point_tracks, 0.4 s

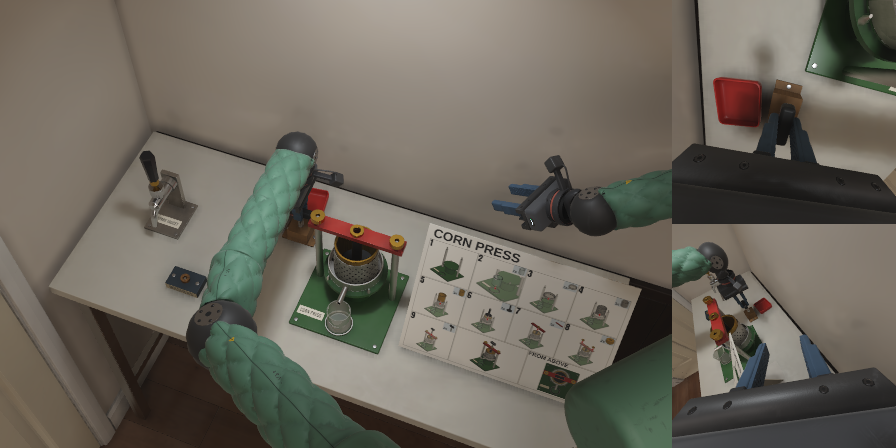R 336 -52 1673, -59 -14 79, 69 -59 41, 44. L -81 -29 1934, 0 57 82, -35 77 -53, 17. Base. Camera 2482, -1 -57 -82
0: (555.1, 204.2, 1.578)
1: (496.3, 206.1, 1.660)
2: (516.2, 187.3, 1.686)
10: (297.4, 177.9, 1.836)
11: (296.3, 216.6, 1.924)
12: (302.5, 204.1, 1.944)
base: (0.000, 0.000, 0.000)

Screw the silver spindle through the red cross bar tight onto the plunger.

0: (555.1, 204.3, 1.578)
1: (496.3, 206.1, 1.659)
2: (516.2, 187.3, 1.686)
10: (296.7, 163.8, 1.792)
11: (296.6, 202.1, 1.884)
12: (301.1, 193.1, 1.898)
